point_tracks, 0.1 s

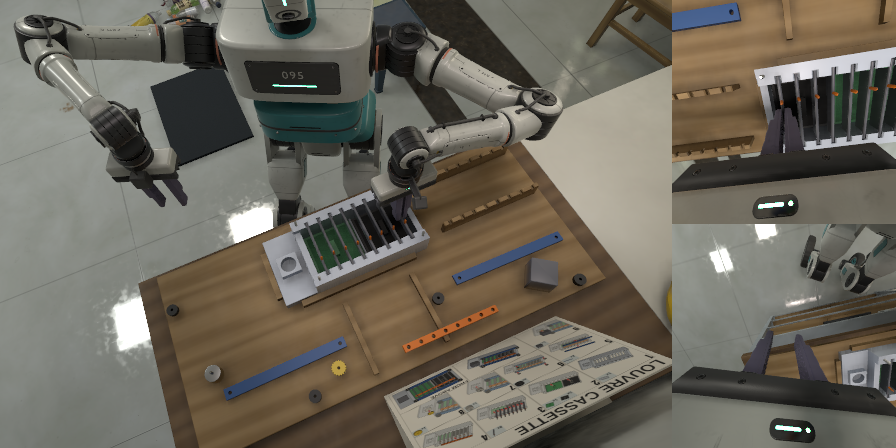R -375 -56 1013, 7 44 90, 100 -6 -5, 40. L 149 -26 1036, 7 44 90, -92 38 -11, 4. Base. Camera 1006, -7 -44 -89
0: (147.8, 169.9, 0.906)
1: (158.4, 199.3, 1.015)
2: (184.0, 197.8, 1.012)
10: (402.0, 185.6, 0.928)
11: (394.0, 213.8, 1.034)
12: (403.3, 209.9, 1.037)
base: (0.000, 0.000, 0.000)

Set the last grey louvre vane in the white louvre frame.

0: (147.8, 170.0, 0.906)
1: (158.4, 199.5, 1.015)
2: (184.0, 198.0, 1.012)
10: (401.8, 187.2, 0.934)
11: (394.6, 214.8, 1.041)
12: (402.4, 211.6, 1.043)
